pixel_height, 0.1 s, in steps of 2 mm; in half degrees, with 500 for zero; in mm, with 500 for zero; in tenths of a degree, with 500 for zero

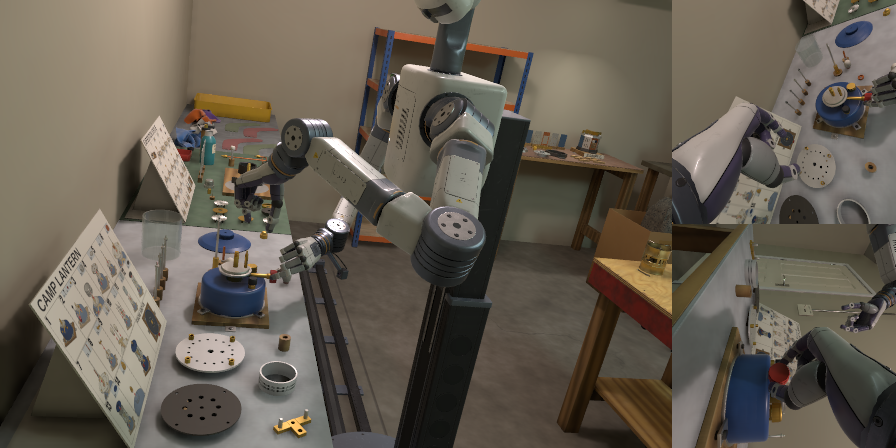R -60 622 1327, -84 47 -29, 13 -34 -93, 14, tips 18 25 124, 16 64 125, 6 45 63, -10 43 56, -22 42 51. L -95 406 1108, 0 100 0, 80 0 -60, 28, tips 15 -17 125, 15 -76 125, 6 -44 74, -10 -40 66, -22 -39 60. Base. Camera 1538, 5 33 94, 99 -15 0

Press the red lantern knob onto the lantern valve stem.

R275274458500500500486t501535486i505467484m500500500r500499501l501499501 L258220566500500500501t500500500i500500500m500500500r500500500l500500500 B500500500
